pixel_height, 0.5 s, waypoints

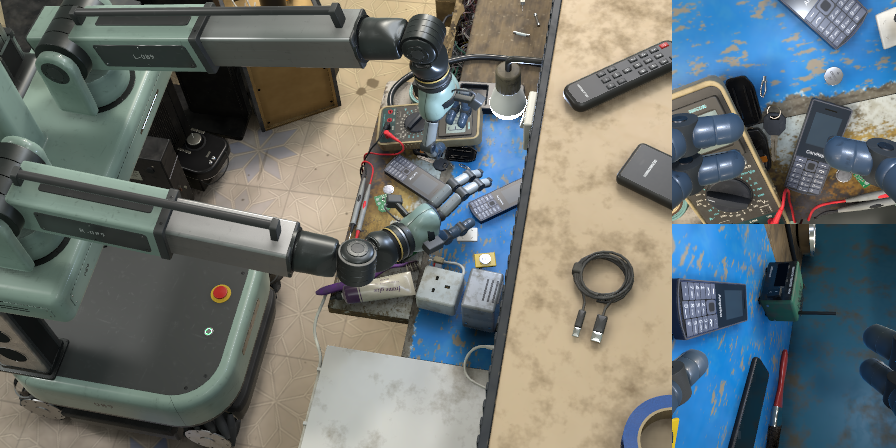R 40 1521 1000, 79 25 57, 20 -97 14, 95, tips 0 -57 146, 12 56 147, -12 56 147. L 8 1501 1125, 12 99 -5, -49 2 -87, 43, tips 0 31 130, 12 -30 131, -12 -30 131. Camera 1614, -11 84 54, 99 13 0

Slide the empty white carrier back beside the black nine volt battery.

R471204084496494506482t500507500i500492500m500492500 L448136113500500500499t500500500i500500500m500500500
